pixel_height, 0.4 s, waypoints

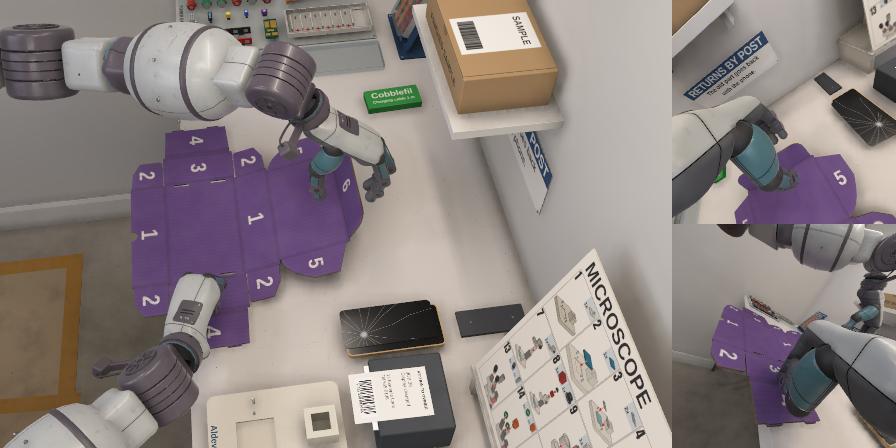R -206 1111 647, 10 89 45, 22 -46 86, 0, tips 30 54 100, 26 60 154, 8 55 93. L 19 989 797, -11 99 -1, -98 -11 -15, 62, tips 21 -17 153, 30 -99 155, 6 -99 155. Base. Camera 1132, 0 81 59, 100 0 0

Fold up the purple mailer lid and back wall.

R208311007500500500500t500500500i500500500m500500500 L345189143500500500499t500500500i500500500m500500500 B500500500
